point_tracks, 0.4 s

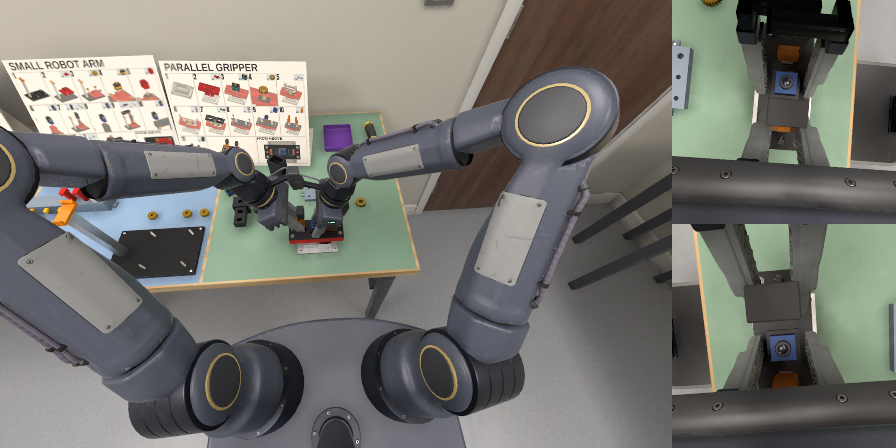R -51 4 696, -35 52 78, -8 -85 53, 40. L -94 -5 674, 47 44 77, 7 85 -53, 21. Base. Head -4 58. Camera 670, 0 -53 -85
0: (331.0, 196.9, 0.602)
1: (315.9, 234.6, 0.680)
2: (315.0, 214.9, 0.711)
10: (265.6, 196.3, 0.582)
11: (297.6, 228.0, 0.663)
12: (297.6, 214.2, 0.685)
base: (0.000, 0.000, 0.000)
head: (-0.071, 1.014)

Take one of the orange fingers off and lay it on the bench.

0: (335.1, 194.0, 0.593)
1: (318.5, 232.4, 0.671)
2: (317.5, 212.6, 0.702)
10: (253.6, 191.0, 0.564)
11: (288.0, 220.5, 0.651)
12: (288.1, 213.6, 0.661)
